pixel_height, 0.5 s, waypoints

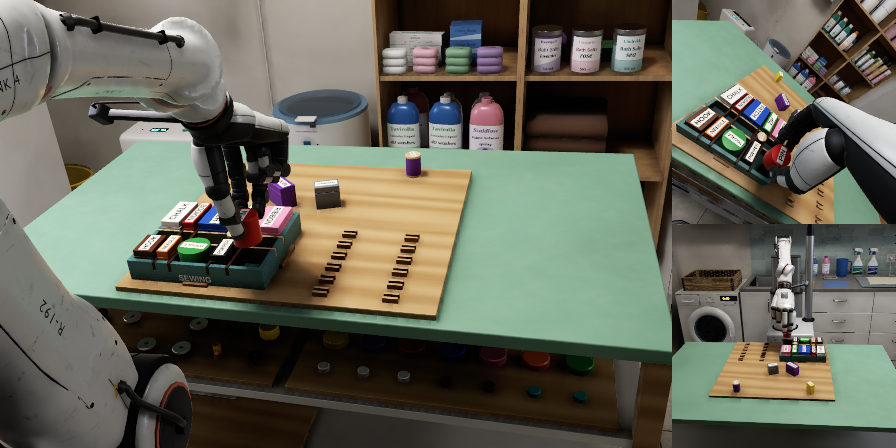R -168 445 873, 5 100 2, 22 -3 98, 34, tips 21 36 177, 34 91 179, 9 91 178, -15 61 80, -31 59 72. Base. Camera 559, -4 47 88, 100 8 0

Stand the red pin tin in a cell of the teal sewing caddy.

R248235078500507506485t502517496i499491498m500493498r500500500l501500500 B500500500
